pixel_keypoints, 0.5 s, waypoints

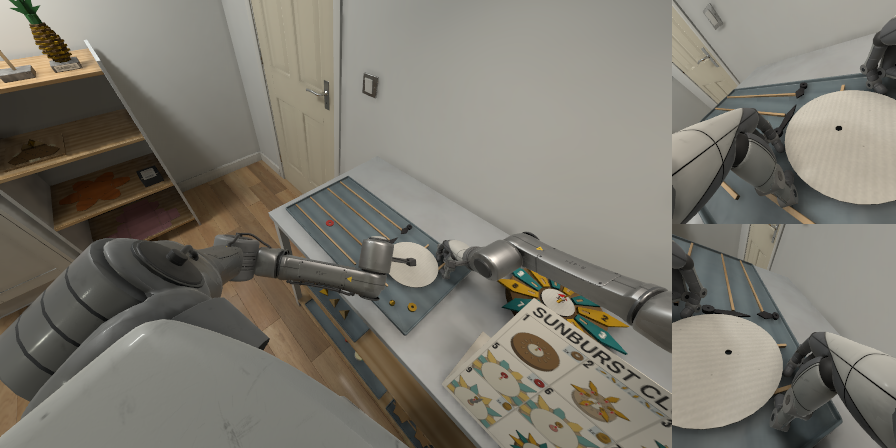R 337 137 802, -14 65 75, 7 -75 66, 17, tips 16 27 122, 18 74 123, 7 47 80, -11 44 72. L 149 127 811, 14 66 73, -7 75 -66, 17, tips 16 -27 122, 18 -74 124, 7 -47 80, -11 -43 72. Base. Head 35 48. Camera 1549, 0 -66 -75

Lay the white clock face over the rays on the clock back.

R617529501600566505598556497t500500500i500500501m500500500r500499500 L547524501547563505547551497t500499500i500501500m500500500r500500499 B500500500 E500500
